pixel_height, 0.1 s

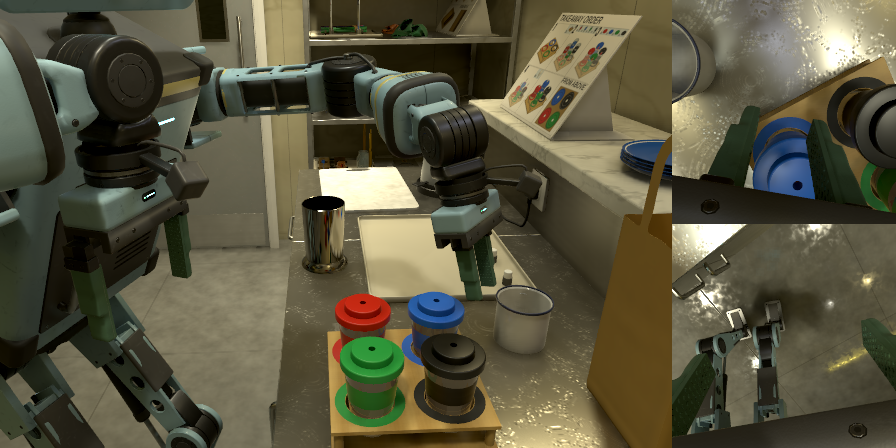R -193 262 440, 0 100 0, -32 0 -95, 110. L 195 359 616, 22 96 -18, -62 0 -78, 36. Base. Camera 517, -1 40 92, 100 1 0

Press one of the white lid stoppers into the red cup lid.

R145293255500500500500 L487274146499494499500 B500500500
